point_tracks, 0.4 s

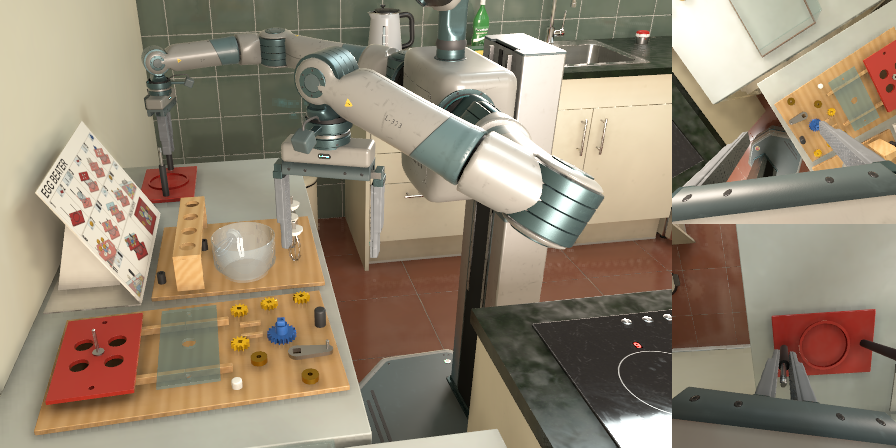R -492 -221 1896, 2 89 46, -6 46 -89, 17. L -9 29 995, 1 89 46, -97 -9 21, 128. Base. Camera 743, -1 -89 -46
0: (161.7, 108.1, 1.842)
1: (169.1, 145.6, 1.913)
2: (165.5, 150.0, 1.880)
10: (327.9, 169.7, 0.941)
11: (283.4, 237.3, 1.011)
12: (376.7, 246.9, 0.980)
base: (0.000, 0.000, 0.000)

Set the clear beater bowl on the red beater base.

0: (161.6, 108.3, 1.841)
1: (170.0, 144.6, 1.920)
2: (164.6, 151.4, 1.871)
10: (327.9, 170.0, 0.940)
11: (283.4, 237.5, 1.011)
12: (376.7, 247.2, 0.979)
base: (0.000, 0.000, -0.001)
